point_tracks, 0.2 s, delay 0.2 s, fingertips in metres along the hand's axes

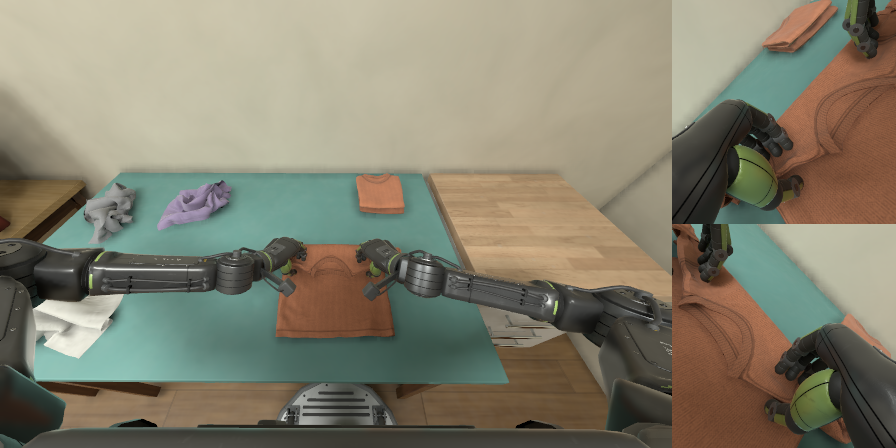R 82 118 630, -15 50 85, -41 -81 41, 29, tips 15 24 124, 21 68 126, 4 69 125, -13 70 122, -28 72 109. L -108 113 634, 15 51 85, -41 81 -41, 29, tips 15 -24 124, 21 -69 126, 4 -69 125, -13 -69 122, -27 -71 109. Base. Head 0 48. Camera 1369, 0 -67 -74
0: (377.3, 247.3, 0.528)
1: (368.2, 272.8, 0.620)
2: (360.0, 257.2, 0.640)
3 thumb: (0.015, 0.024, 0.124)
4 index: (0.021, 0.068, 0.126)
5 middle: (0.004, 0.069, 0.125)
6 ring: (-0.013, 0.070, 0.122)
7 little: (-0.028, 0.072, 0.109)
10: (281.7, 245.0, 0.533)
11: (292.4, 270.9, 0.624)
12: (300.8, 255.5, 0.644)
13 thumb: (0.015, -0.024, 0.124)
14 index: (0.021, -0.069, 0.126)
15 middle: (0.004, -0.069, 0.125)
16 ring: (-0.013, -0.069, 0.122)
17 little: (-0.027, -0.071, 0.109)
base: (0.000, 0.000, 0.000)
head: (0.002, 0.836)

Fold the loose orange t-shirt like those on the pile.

0: (376.6, 245.8, 0.530)
1: (366.3, 268.9, 0.625)
2: (360.7, 258.3, 0.639)
3 thumb: (0.015, 0.031, 0.124)
4 index: (0.021, 0.059, 0.126)
5 middle: (0.004, 0.061, 0.125)
6 ring: (-0.013, 0.062, 0.122)
7 little: (-0.028, 0.064, 0.109)
10: (282.4, 243.7, 0.534)
11: (294.3, 267.4, 0.628)
12: (300.1, 256.5, 0.643)
13 thumb: (0.015, -0.030, 0.124)
14 index: (0.021, -0.059, 0.126)
15 middle: (0.004, -0.061, 0.125)
16 ring: (-0.013, -0.061, 0.122)
17 little: (-0.027, -0.063, 0.109)
head: (0.005, 0.835)
